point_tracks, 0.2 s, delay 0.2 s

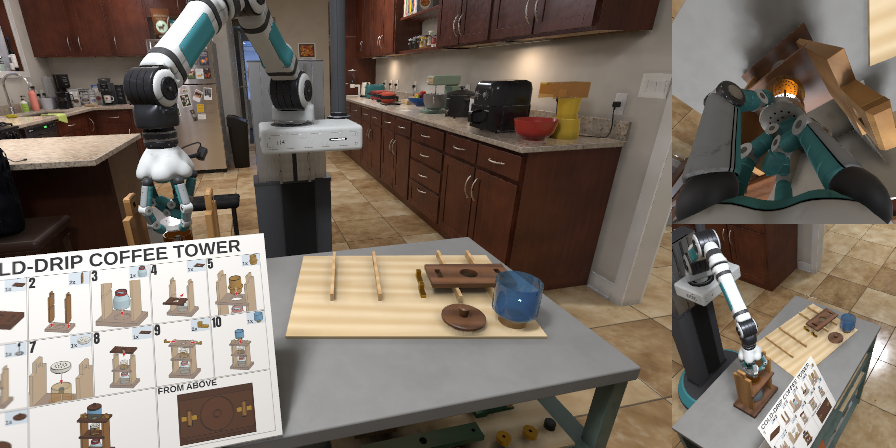R -324 -7 777, 1 93 37, 18 36 -92, 52, tips 0 -34 146, -20 7 93, 20 27 147, -21 27 147, 10 3 128. Base. Camera 502, -2 -93 -37
0: (163.9, 160.4, 0.733)
1: (177.8, 213.3, 0.810)
2: (170.7, 225.8, 0.744)
3: (0.000, -0.034, 0.146)
4: (-0.020, 0.007, 0.093)
5: (0.020, 0.027, 0.147)
6: (-0.021, 0.027, 0.147)
7: (0.010, 0.003, 0.128)
base: (0.000, 0.000, 0.000)

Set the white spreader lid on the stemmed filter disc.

0: (165.3, 163.9, 0.735)
1: (178.4, 217.5, 0.805)
2: (172.9, 227.6, 0.753)
3: (0.000, -0.021, 0.141)
5: (0.011, 0.019, 0.142)
6: (-0.013, 0.017, 0.143)
7: (0.010, 0.003, 0.127)
